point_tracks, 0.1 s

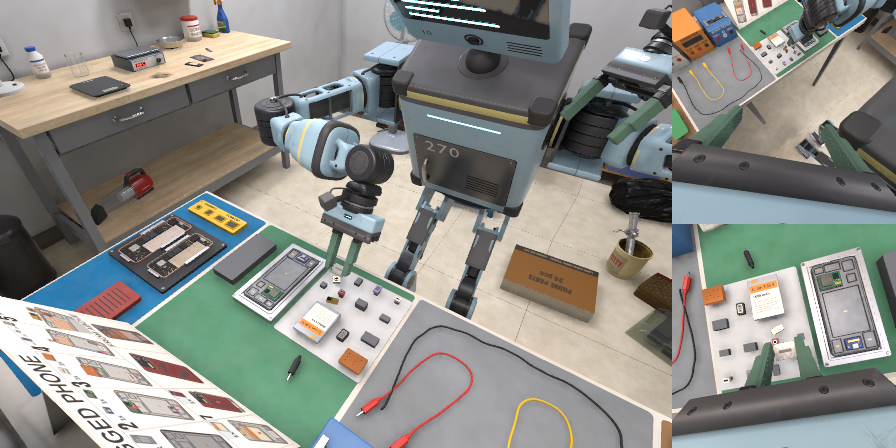R 5 83 734, -28 93 25, -82 -37 44, 29. L 430 -170 616, -61 69 38, -10 -55 83, 110. Base. Camera 1452, 0 -77 -64
0: (355.1, 208.3, 0.704)
1: (347.9, 269.7, 0.723)
2: (327.6, 259.5, 0.745)
10: (658.8, 60.3, 0.571)
11: (566.7, 110.5, 0.670)
12: (619.8, 135.2, 0.562)
base: (0.000, 0.000, 0.000)

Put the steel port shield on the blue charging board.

0: (336.4, 196.2, 0.737)
1: (329.2, 254.7, 0.758)
2: (312.1, 246.2, 0.778)
10: (658.7, 60.3, 0.571)
11: (566.7, 110.5, 0.671)
12: (619.9, 135.2, 0.562)
